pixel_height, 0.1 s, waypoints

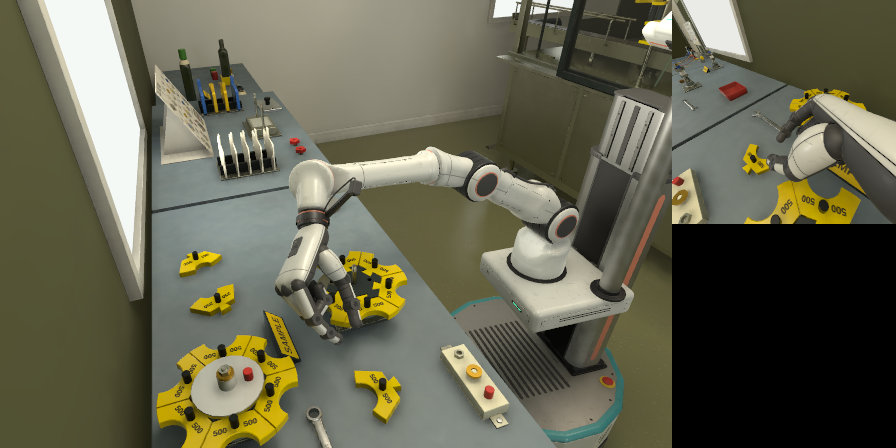R -6 593 570, 49 76 -43, -65 -1 -76, 12, tips 30 41 177, 30 92 178, 8 57 91, -14 53 83, -30 53 77. Camera 700, -1 55 84, 100 3 0

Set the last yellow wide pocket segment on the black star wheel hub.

R344330101500500500499t500500500i500500500m500500500r501500501l501499501
